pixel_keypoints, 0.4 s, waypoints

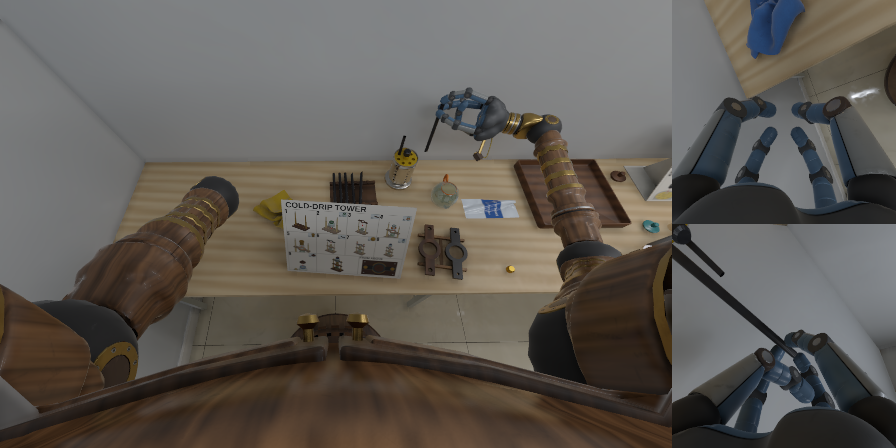R 335 -354 810, -93 -29 23, -7 -47 -88, 0, tips 0 34 119, 14 1 181, 0 34 179, -13 1 180. L -615 249 702, -32 7 94, 92 -22 33, 38, tips 0 29 179, 29 0 179, 0 -29 179, -29 0 179. Base. Camera 951, 0 -45 -89

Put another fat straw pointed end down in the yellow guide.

R635341505594333503596325503t500500500i491500495m500500500r508500495 Lt500500500i500500500m500500500r500500500 B500500500
